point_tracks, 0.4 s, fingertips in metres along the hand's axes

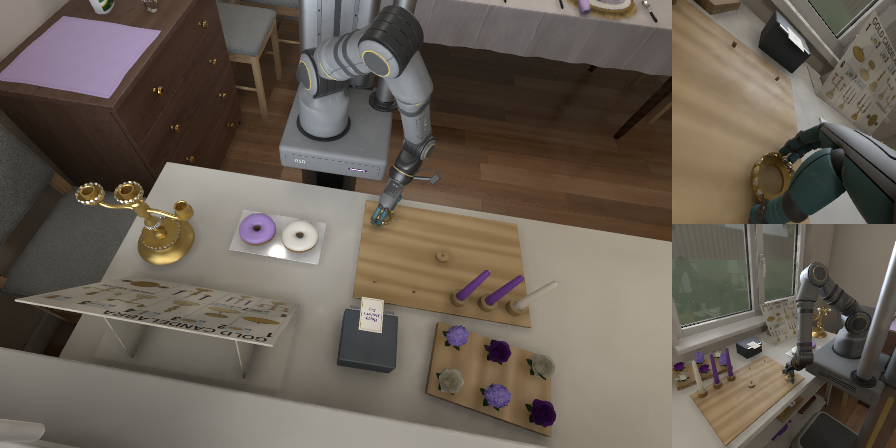R 138 -26 954, -6 51 86, -63 64 -43, 59, tips 13 3 105, 18 75 106, 4 75 105. Base. Camera 1597, 5 -52 -86
0: (392.7, 188.1, 0.852)
1: (391.8, 205.1, 0.971)
2: (375.7, 222.8, 0.937)
3 thumb: (0.013, 0.003, 0.105)
4 index: (0.018, 0.075, 0.106)
5 middle: (0.004, 0.075, 0.105)
base: (0.000, 0.000, 0.000)

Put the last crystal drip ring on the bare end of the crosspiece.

0: (392.8, 188.1, 0.851)
1: (390.9, 206.2, 0.969)
2: (376.9, 221.7, 0.939)
3 thumb: (0.013, 0.007, 0.105)
4 index: (0.018, 0.071, 0.106)
5 middle: (0.004, 0.067, 0.105)
